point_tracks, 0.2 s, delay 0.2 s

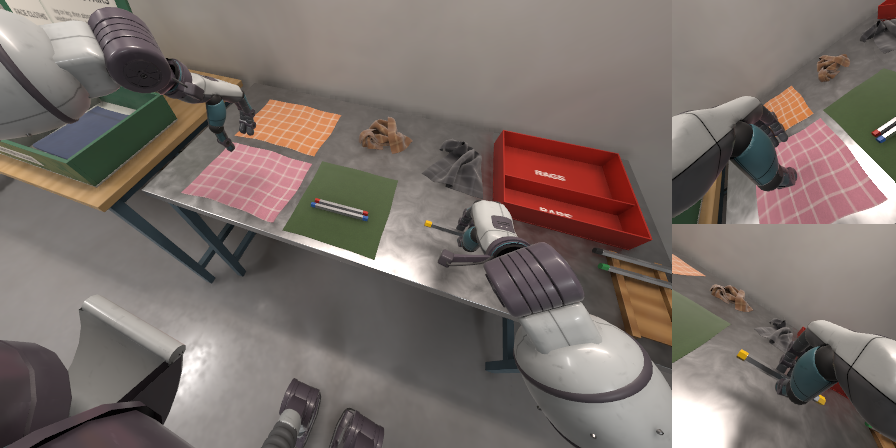R 305 24 565, 11 27 96, 35 -91 22, 9, tips 21 44 152, 31 73 155, 6 73 154. L -249 -224 608, 0 55 84, -41 76 -50, 50, tips 21 -23 153, 30 -93 155, 6 -93 154. Base. Head 24 57. Camera 584, 0 -54 -84
0: (489.7, 218.3, 0.451)
1: (462.3, 238.7, 0.562)
2: (465.1, 227.4, 0.569)
3: (0.021, 0.044, 0.152)
4: (0.031, 0.073, 0.155)
5: (0.006, 0.073, 0.154)
10: (218.0, 86.7, 0.507)
11: (228.6, 143.2, 0.590)
12: (245.5, 127.2, 0.625)
13: (0.021, -0.023, 0.153)
14: (0.030, -0.093, 0.155)
15: (0.006, -0.093, 0.154)
base: (0.000, 0.000, 0.000)
head: (0.421, 1.001)

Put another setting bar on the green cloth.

0: (442.5, 210.5, 0.467)
1: (425.8, 228.6, 0.581)
2: (428.1, 221.1, 0.585)
3: (0.023, 0.065, 0.145)
4: (0.030, 0.057, 0.149)
5: (0.006, 0.065, 0.151)
10: (217.9, 86.7, 0.507)
11: (228.6, 143.2, 0.591)
12: (245.5, 127.2, 0.625)
14: (0.030, -0.094, 0.154)
head: (0.420, 1.001)
